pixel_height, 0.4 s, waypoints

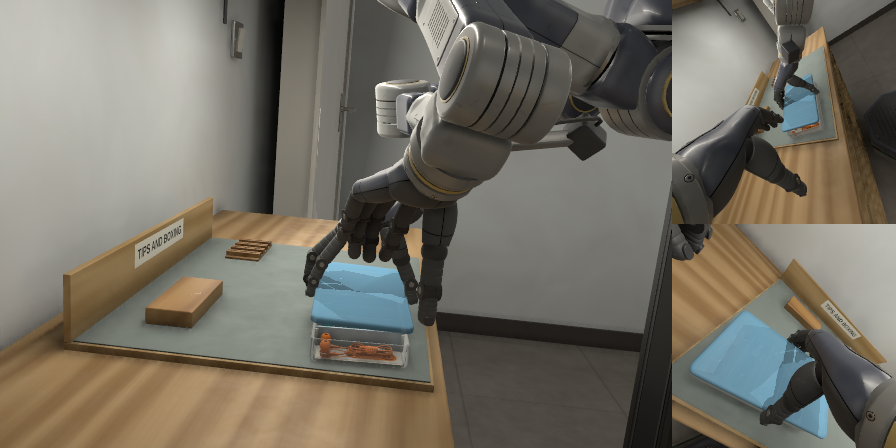R 51 252 783, -1 100 2, -100 -1 1, 96, tips 16 -17 121, 21 111 121, 4 110 124, -12 110 120, -28 103 103. L 75 168 578, -6 98 19, 30 20 -93, 96, tips 15 12 123, 21 -106 124, 4 -106 125, -13 -107 122, -28 -104 102. Base. Camera 313, 2 21 98, 100 -8 0

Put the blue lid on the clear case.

R361304049500500501500t498514503i500487504m501493502r501494502l500501499 L401277145 B500500500
